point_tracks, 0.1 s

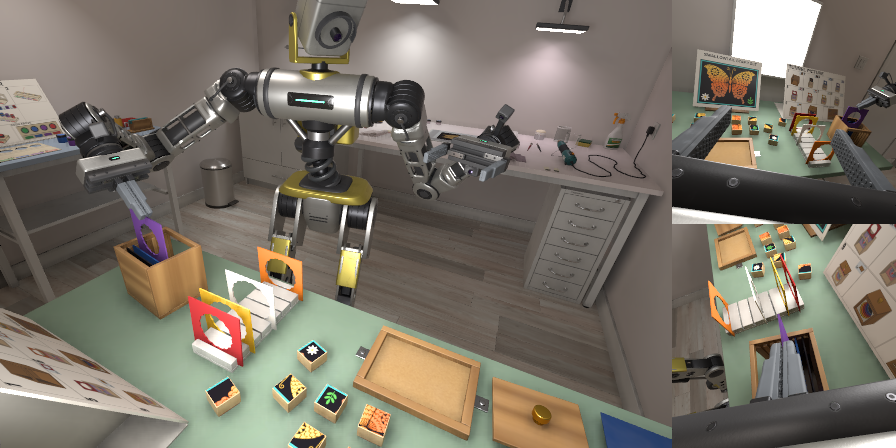R -364 -24 644, 57 82 -5, -58 36 -73, 1. L 233 -115 665, -72 36 -60, -70 -39 60, 110. Base. Camera 501, 5 -88 -47
0: (107.9, 159.0, 0.651)
1: (147.6, 208.5, 0.652)
2: (136.3, 212.3, 0.636)
10: (482.7, 149.8, 0.737)
11: (426.0, 155.1, 0.704)
12: (486.8, 174.2, 0.626)
base: (0.000, 0.000, 0.000)

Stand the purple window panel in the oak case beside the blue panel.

0: (111.2, 172.4, 0.664)
1: (150.0, 220.9, 0.665)
2: (139.6, 224.8, 0.650)
10: (482.7, 149.9, 0.737)
11: (426.0, 155.2, 0.704)
12: (486.8, 174.3, 0.626)
